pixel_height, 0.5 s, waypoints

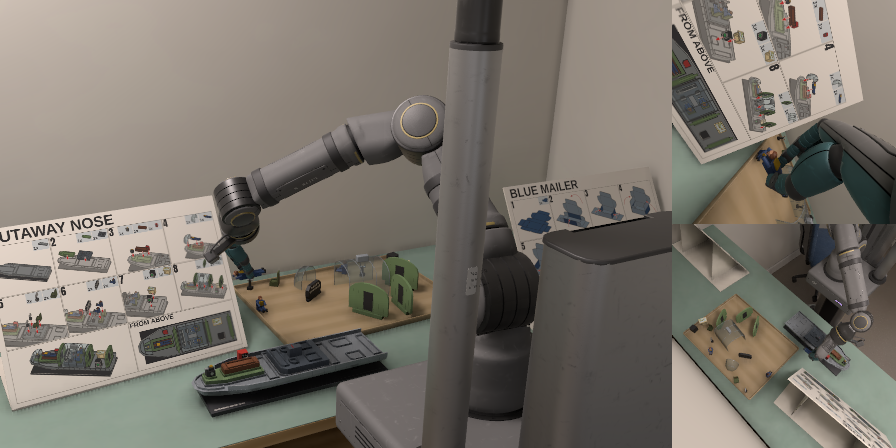R -152 546 1231, 34 91 22, -54 0 84, 2, tips 12 30 104, 13 51 105, 6 38 53. Base. Camera 710, 1 34 94, 100 -2 0

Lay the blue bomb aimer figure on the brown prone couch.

R236335103500511500498t501510497i501492497m500500499 B500500500
